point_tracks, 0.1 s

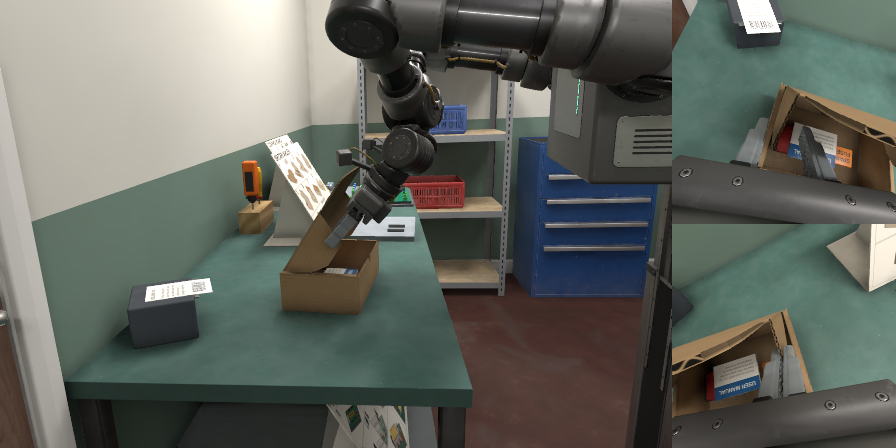R 45 -27 1105, -62 70 36, 32 -19 93, 2. L -2 23 906, -61 71 34, 16 -31 94, 39. Base. Camera 396, -4 -97 -24
0: (388.9, 172.8, 1.062)
1: (353.2, 212.1, 1.094)
2: (355.9, 210.5, 1.115)
10: (375.0, 188.4, 0.865)
11: (336.6, 230.3, 0.934)
12: (331.4, 240.6, 0.878)
base: (0.000, 0.000, 0.000)

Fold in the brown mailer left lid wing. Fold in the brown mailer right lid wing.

0: (388.8, 173.1, 1.062)
1: (353.2, 212.3, 1.096)
2: (355.7, 210.8, 1.114)
10: (382.1, 176.6, 0.842)
11: (345.2, 220.5, 0.917)
12: (339.0, 231.8, 0.859)
